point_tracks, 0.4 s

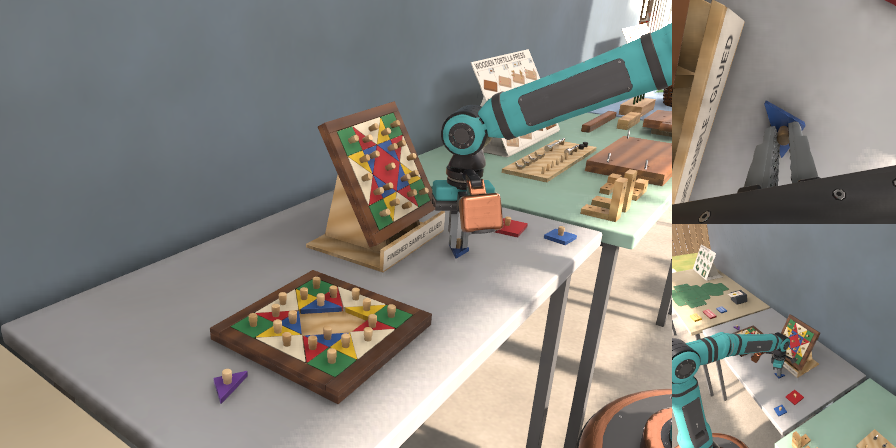R 244 33 1215, 0 92 39, 100 -1 2, 12. Base. Camera 526, 1 -92 -39
0: (462.6, 182.6, 1.169)
1: (449.7, 239.9, 1.215)
2: (465.5, 239.8, 1.215)
base: (0.000, 0.000, 0.000)

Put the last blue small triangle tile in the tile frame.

0: (460.9, 165.9, 1.145)
1: (450.6, 225.0, 1.191)
2: (461.1, 224.9, 1.192)
